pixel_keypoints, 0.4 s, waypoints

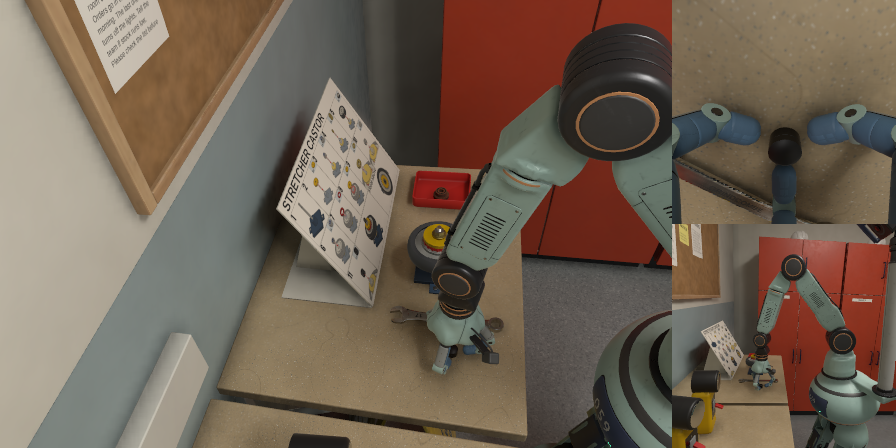R 213 235 980, 10 69 72, -99 4 10, 36, tips 0 -26 133, 23 13 133, -22 13 133. Base. Camera 886, -11 -69 -71

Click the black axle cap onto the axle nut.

R618635500627689500602690499t500506500i494496500m506497500 B500500500
